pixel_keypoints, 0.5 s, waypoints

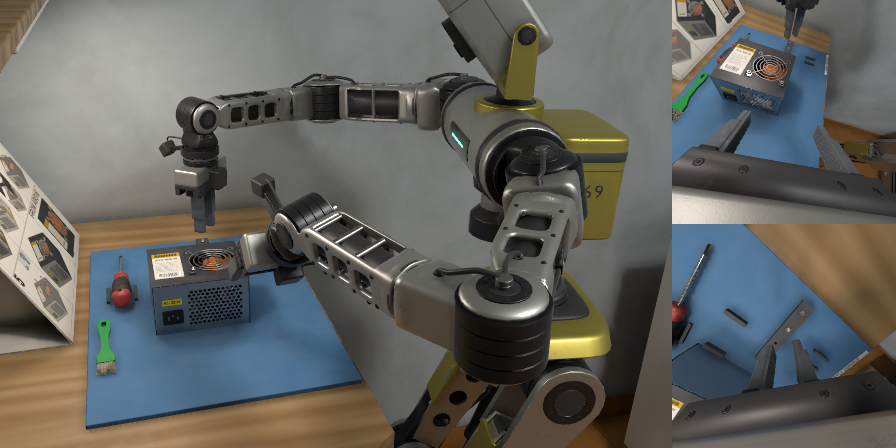R -250 -2 1333, -2 92 40, 35 -37 86, 24. L -101 63 1024, -32 30 90, 92 -13 37, 88. Base. Camera 612, 2 -92 -40

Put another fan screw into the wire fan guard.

R365423515371516515365503514 L451529500 B500500500
